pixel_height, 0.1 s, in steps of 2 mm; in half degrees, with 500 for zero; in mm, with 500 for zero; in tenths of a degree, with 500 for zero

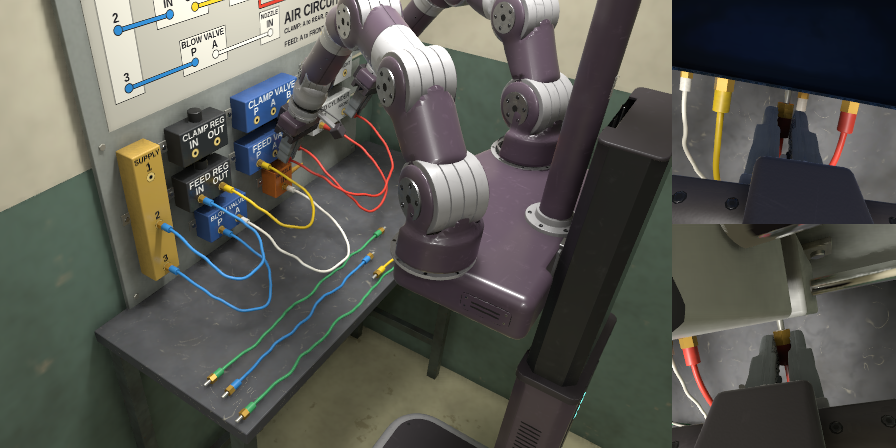R 63 669 1417, -44 89 8, 56 20 81, 13. L -93 668 1181, -30 93 20, 57 1 82, 13. Base. Camera 1693, 2 59 81, 100 -3 0

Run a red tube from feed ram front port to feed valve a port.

R351109512501500500487 L283151513502500501488
